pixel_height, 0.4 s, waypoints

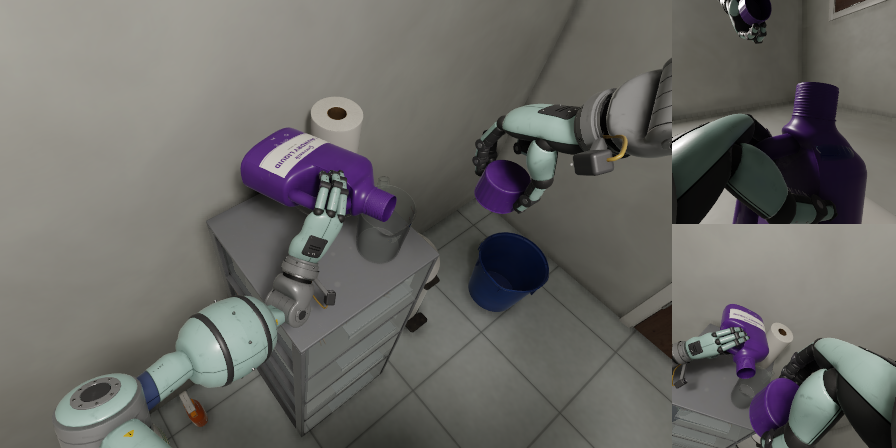R 236 400 365, 0 100 0, -44 0 90, 51, tips 16 11 125, 24 77 125, 6 76 126, -10 44 55. L 25 606 516, 3 -4 100, -43 90 5, 66, tips 44 -3 121, 16 -88 125, 3 -81 125, -13 -76 121. Camera 838, 5 81 59, 100 -6 0

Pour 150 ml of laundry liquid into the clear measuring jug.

R503181439500500500485t500513499i500494500m500494499r500500500 L329187238503500504485t479446489i504527497m502514497r501503500
